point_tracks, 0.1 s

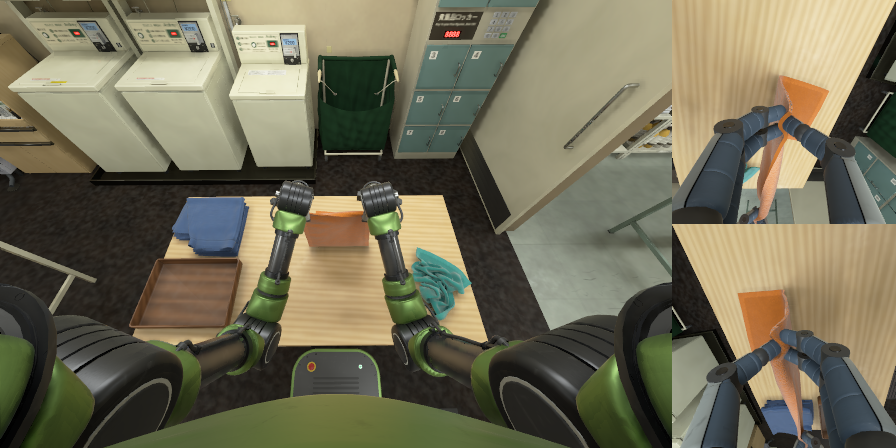R 107 -30 806, -1 41 91, -10 91 -41, 0, tips 0 -11 144, 12 4 146, -12 5 147. L -108 -33 808, 0 41 91, -14 -90 41, 0, tips 0 5 144, 12 -6 146, -12 -7 146. Base. Head 0 57. Camera 1781, 0 -53 -85
0: (372.0, 195.9, 0.697)
1: (366.9, 211.6, 0.810)
2: (366.6, 216.9, 0.802)
3: (0.000, -0.011, 0.144)
4: (0.012, 0.004, 0.146)
5: (-0.012, 0.005, 0.147)
10: (298.2, 195.0, 0.698)
11: (302.9, 210.7, 0.812)
12: (303.4, 216.0, 0.804)
13: (0.000, 0.005, 0.144)
14: (0.012, -0.006, 0.146)
15: (-0.012, -0.007, 0.146)
base: (0.000, 0.000, 0.000)
head: (-0.002, 0.999)

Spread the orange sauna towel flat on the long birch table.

0: (371.3, 206.2, 0.705)
1: (366.7, 221.2, 0.818)
2: (366.4, 226.5, 0.809)
3: (0.000, 0.009, 0.134)
4: (0.012, -0.013, 0.138)
5: (-0.012, -0.013, 0.138)
10: (298.7, 205.5, 0.708)
11: (303.1, 220.5, 0.820)
12: (303.7, 225.8, 0.812)
13: (0.000, -0.014, 0.133)
14: (0.012, 0.009, 0.138)
15: (-0.012, 0.009, 0.139)
